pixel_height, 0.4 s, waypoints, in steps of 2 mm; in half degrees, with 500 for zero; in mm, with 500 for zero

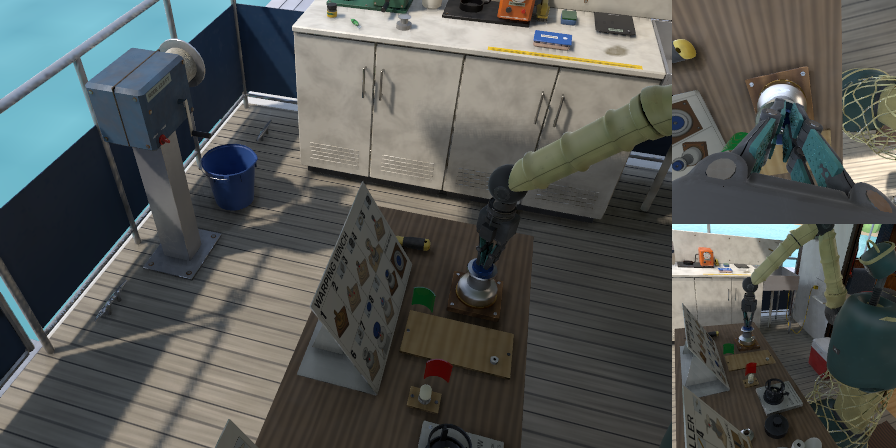R 377 997 961, -1 100 0, 70 1 -71, 9. Camera 1960, 0 68 74, 100 0 0

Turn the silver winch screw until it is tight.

R488256482500500500515
